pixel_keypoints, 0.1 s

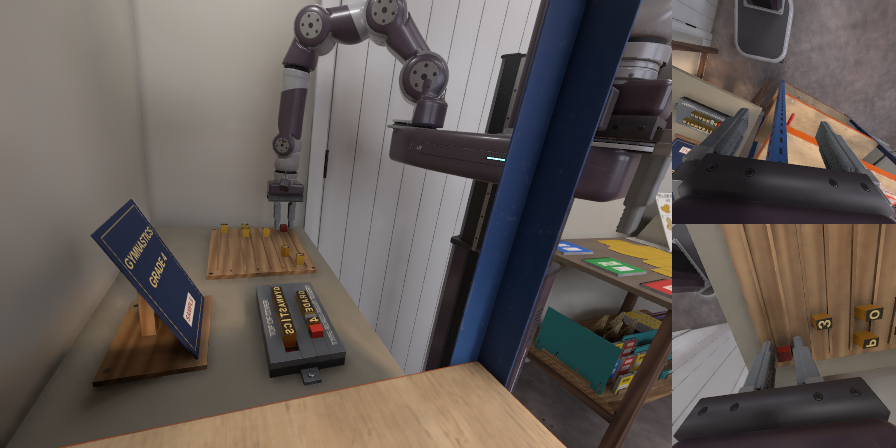R -151 1 871, -9 95 30, -95 1 -33, 28. L 254 -20 332, -11 95 30, 60 30 -74, 94. Base. Camera 1166, 11 -95 -30

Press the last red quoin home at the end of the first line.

R449438500452499497442499504 L769296500 B500500500
